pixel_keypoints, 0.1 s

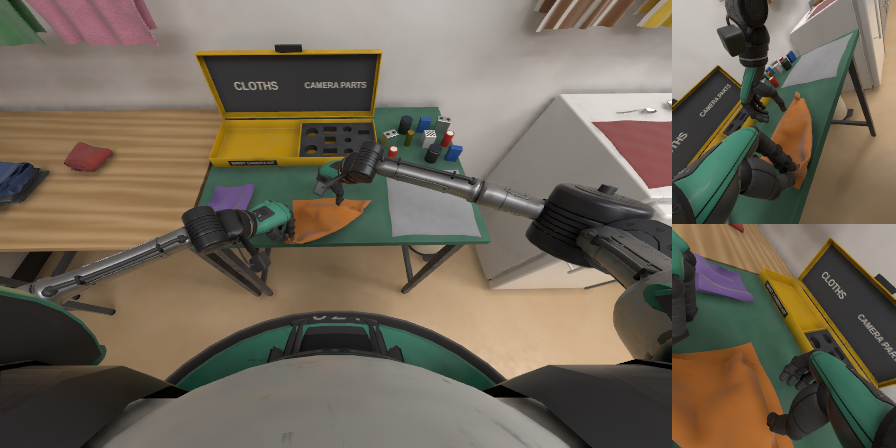R -13 -86 644, 0 51 86, -59 -69 41, 47, tips 15 16 125, 21 78 125, 4 78 125, -12 79 121, -27 81 109. L -126 25 572, 7 42 90, -63 72 -29, 0, tips 16 -37 125, 24 -51 126, 8 -50 126, -13 -47 122, -28 -49 109. Base. Head 0 57. Camera 566, 0 -50 -87

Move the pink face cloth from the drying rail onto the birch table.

R489413521499470517483445520t500500500m500500501r500500500l500500500 L434480501447518500453510499t503468485i495515493m497511494r500500500l500500500 B500500500 E501500
